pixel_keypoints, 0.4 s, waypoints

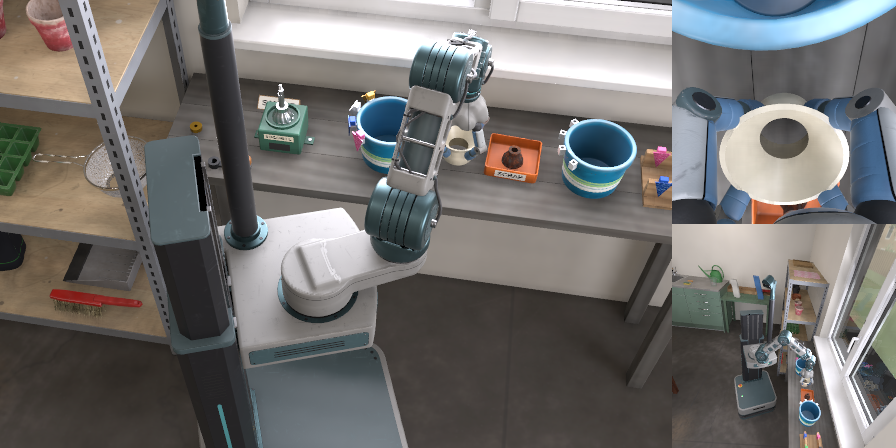R 281 -182 1970, 1 61 79, 81 -46 35, 52, tips 0 -35 155, 36 0 156, 0 36 156, -36 0 156. Base. Camera 1494, -1 -62 -79

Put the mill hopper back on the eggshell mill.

R612253447598324451617308448t500529486i454500471m500453471r547500471 B500500500
